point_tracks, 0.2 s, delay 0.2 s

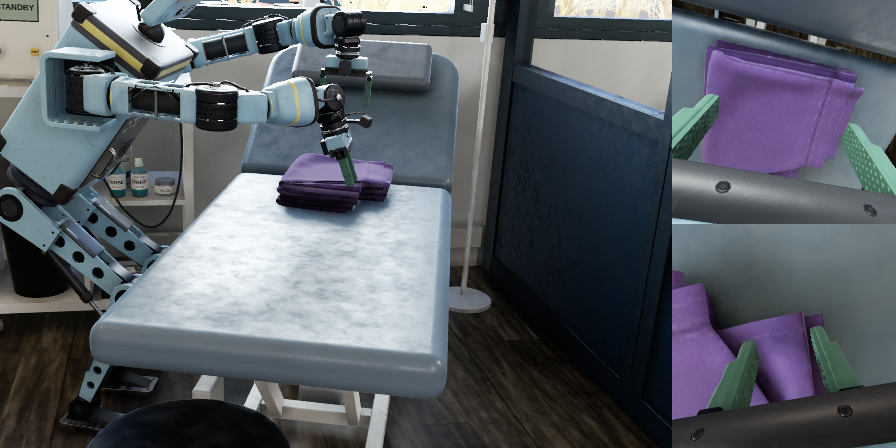R 38 -114 2123, 29 92 25, -14 30 -94, 47. L 24 -338 2321, -5 94 32, 99 9 -11, 110. Base. Camera 1358, 4 -95 -32
0: (336.0, 132.5, 2.093)
1: (351.5, 174.5, 2.155)
2: (348.4, 181.2, 2.091)
10: (346.1, 56.2, 2.282)
11: (367.3, 101.9, 2.314)
12: (320.5, 98.5, 2.328)
base: (0.000, 0.000, 0.000)

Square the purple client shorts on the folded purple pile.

0: (335.9, 135.4, 2.094)
1: (351.5, 177.2, 2.156)
2: (348.3, 184.0, 2.092)
